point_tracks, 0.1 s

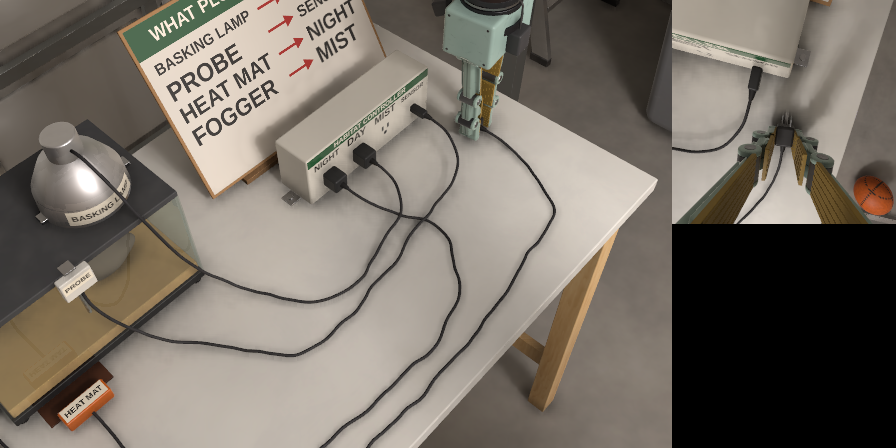R 231 -173 1273, 6 61 79, 61 -65 46, 26. Camera 943, -6 -61 -79
0: (482.2, 61.3, 1.178)
1: (467.9, 126.1, 1.263)
2: (482.6, 109.8, 1.283)

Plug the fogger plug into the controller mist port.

0: (482.6, 57.9, 1.173)
1: (470.3, 120.8, 1.260)
2: (480.9, 109.1, 1.275)
